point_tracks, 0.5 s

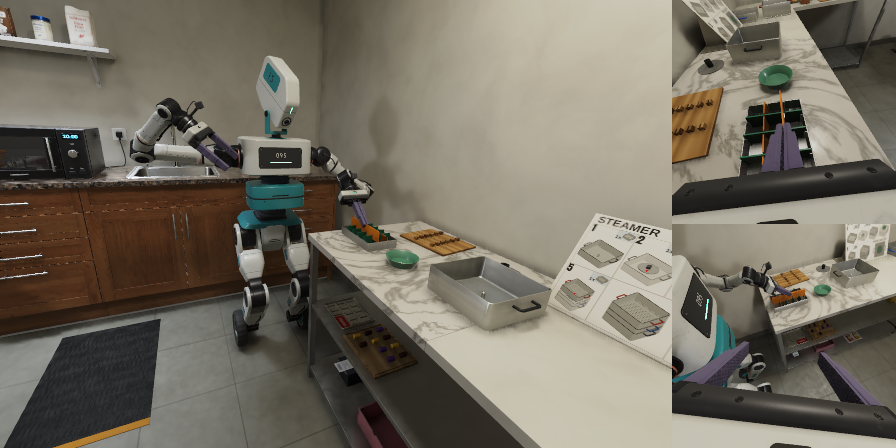R -400 -239 1137, 70 62 37, 2 50 -87, 128. L 123 -1 1278, 31 83 -46, -90 9 -43, 2. Base. Camera 466, 5 -95 -31
0: (202.0, 137.1, 1.093)
1: (234.5, 154.2, 1.202)
2: (223.3, 166.5, 1.073)
10: (354.3, 200.1, 1.333)
11: (361.7, 222.9, 1.274)
12: (366.0, 222.4, 1.283)
base: (0.000, 0.000, 0.000)

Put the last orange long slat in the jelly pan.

10: (353.9, 206.0, 1.341)
11: (361.4, 228.9, 1.282)
12: (365.3, 228.4, 1.291)
